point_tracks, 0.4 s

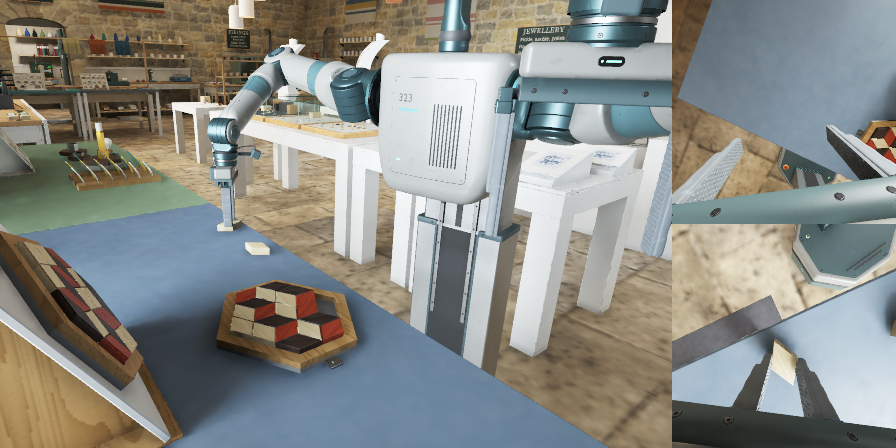R -313 -12 1315, -2 94 33, 8 33 -94, 38. L 223 6 427, -2 94 33, -95 -12 28, 128. Base. Camera 458, 2 -94 -33
0: (226.1, 179.2, 1.275)
1: (230.0, 215.8, 1.342)
2: (227.1, 222.2, 1.288)
10: (595.3, 99.7, 0.387)
11: (487.4, 220.5, 0.448)
12: (658.1, 239.7, 0.406)
base: (0.000, 0.000, 0.000)

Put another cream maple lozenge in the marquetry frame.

0: (222.9, 166.4, 1.224)
1: (227.9, 205.4, 1.289)
2: (222.8, 211.1, 1.238)
10: (595.2, 99.4, 0.387)
11: (487.4, 220.1, 0.448)
12: (658.0, 239.3, 0.406)
